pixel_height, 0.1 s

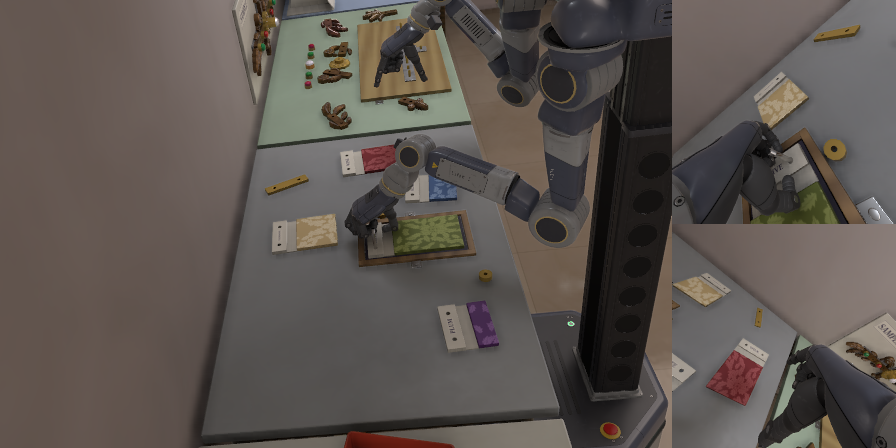R 56 752 1563, 0 100 0, -100 0 1, 72, tips 15 -12 123, 15 105 124, 6 43 76, -10 40 70, -21 39 63. L -43 937 1192, 4 100 1, 100 -4 -1, 22, tips 17 -21 107, 17 -72 108, 6 -44 74, -10 -40 66, -21 -39 59. Base. Camera 944, -8 60 80, 99 14 0

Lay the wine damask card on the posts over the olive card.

R399079192500500500499t500502501i500496501m500501498r500501497l500500498 L373234008500500500501t500499500i500500500m500500500r500500499l500500500 B500500500
